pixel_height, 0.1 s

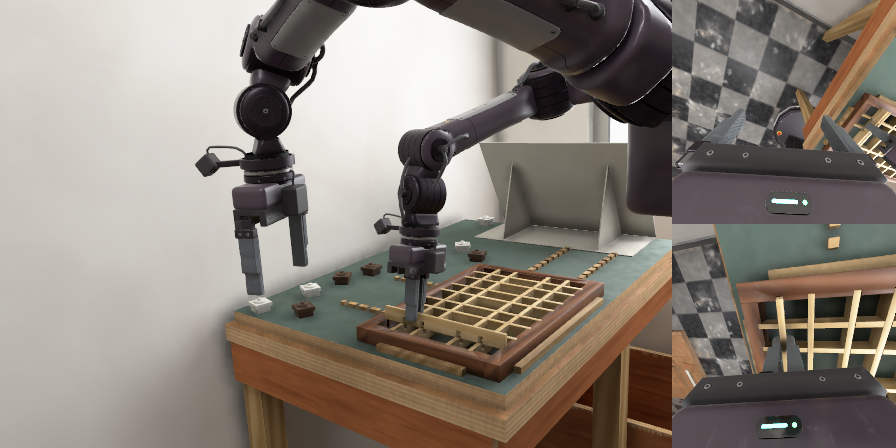R 107 388 973, -13 98 -13, 67 18 72, 7. L -93 226 750, 0 100 0, 41 0 91, 110. Base. Camera 462, -2 22 98, 100 8 0

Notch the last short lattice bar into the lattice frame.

R412314071507500493493 L278270236 B500500500
